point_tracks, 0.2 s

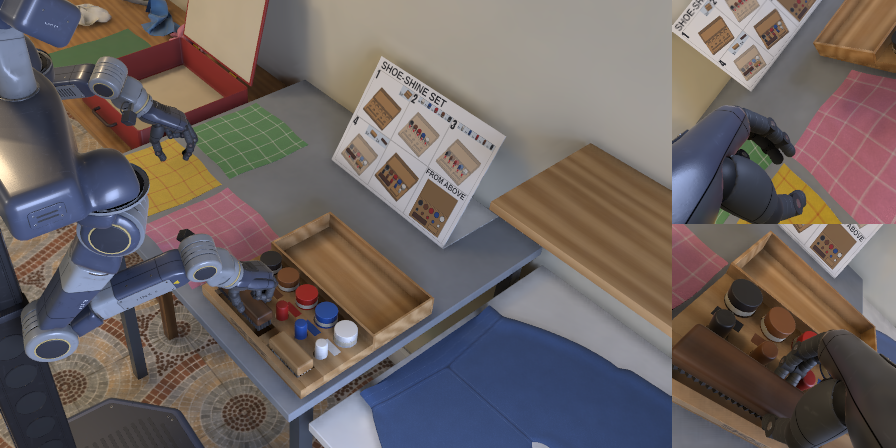R -173 158 1618, -4 74 67, 77 -41 49, 34, tips 16 22 124, 23 72 125, 6 71 125, -10 43 56, -22 42 51. L -368 -158 1794, -4 74 67, -96 16 -23, 35, tips 15 -22 125, 24 -71 125, 6 -72 126, -10 -40 66, -22 -39 60. Base. Camera 1290, 4 -74 -67
0: (248.1, 258.8, 1.537)
1: (239.5, 306.3, 1.604)
2: (261.1, 294.1, 1.631)
3: (0.016, 0.022, 0.124)
4: (0.023, 0.072, 0.125)
5: (0.006, 0.071, 0.125)
6: (-0.010, 0.043, 0.056)
7: (-0.022, 0.042, 0.051)
10: (167.7, 109.0, 1.714)
11: (161.1, 155.0, 1.788)
12: (185.3, 151.6, 1.800)
13: (0.015, -0.022, 0.125)
14: (0.024, -0.071, 0.125)
15: (0.006, -0.072, 0.126)
16: (-0.010, -0.040, 0.066)
17: (-0.022, -0.039, 0.060)
base: (0.000, 0.000, 0.000)

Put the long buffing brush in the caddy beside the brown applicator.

0: (248.4, 260.3, 1.540)
1: (242.7, 305.9, 1.611)
2: (258.4, 297.0, 1.630)
3: (0.017, 0.050, 0.116)
4: (0.022, 0.057, 0.122)
5: (0.006, 0.058, 0.120)
6: (-0.010, 0.042, 0.056)
7: (-0.021, 0.041, 0.051)
10: (167.6, 109.0, 1.714)
11: (161.0, 154.9, 1.788)
12: (185.1, 151.7, 1.800)
15: (0.007, -0.072, 0.126)
17: (-0.021, -0.039, 0.059)
